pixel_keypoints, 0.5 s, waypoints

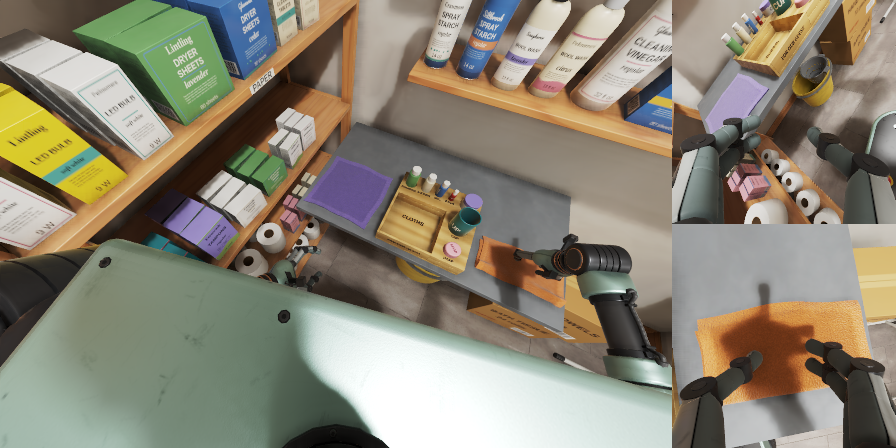R 593 121 684, 25 19 95, 82 47 -32, 47, tips 0 -32 145, 12 31 147, -12 31 147. L -59 113 641, 63 -19 75, 15 98 13, 51, tips 0 34 145, 12 -33 147, -12 -34 147. Base. Camera 728, 0 -46 -89

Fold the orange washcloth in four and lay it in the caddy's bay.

R706563567670554558695572555t500500500i500500500m500500500 L445581500482577501477538500t500500500i500500500m500500500 B500500500
